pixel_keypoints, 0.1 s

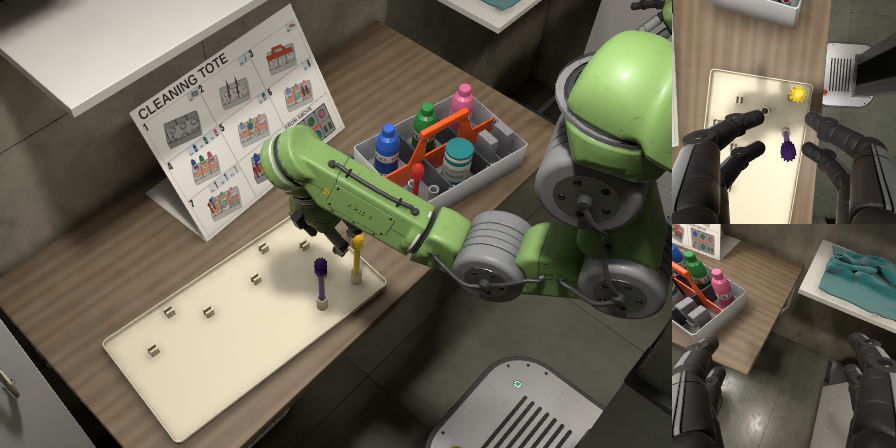R 577 -395 1474, -63 10 77, 36 -84 40, 126, tips 18 -74 147, 18 74 147, -18 74 147, -18 -74 147. L -8 13 1252, 20 41 89, 75 52 -41, 40, tips 18 28 146, 18 -28 146, -18 -28 146, -18 28 146. Base. Camera 1204, -1 -60 -80

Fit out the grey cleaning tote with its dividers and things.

R845175500778244500793165500i500500500m500500500 L475481496502541496479514495t500500500i500500500m500500500r500500500 B500500500
